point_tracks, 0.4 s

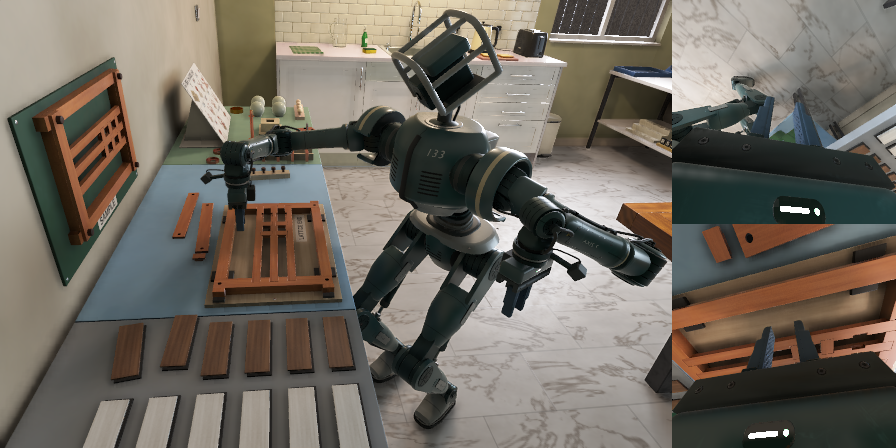R -269 -2 1244, -4 86 50, -12 -50 86, 29. L 361 169 897, -5 87 50, -81 26 -53, 28. Base. Camera 712, 5 -86 -50
0: (236.8, 183.6, 1.184)
1: (239.3, 226.7, 1.223)
2: (240.3, 217.9, 1.265)
10: (528.0, 257.2, 0.838)
11: (505.3, 310.1, 0.885)
12: (519.3, 301.7, 0.910)
base: (0.000, 0.000, 0.000)

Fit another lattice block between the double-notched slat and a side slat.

0: (203.7, 193.9, 1.137)
1: (207.0, 238.4, 1.175)
2: (209.1, 229.0, 1.218)
10: (528.1, 257.3, 0.838)
11: (505.3, 310.2, 0.885)
12: (519.3, 301.8, 0.910)
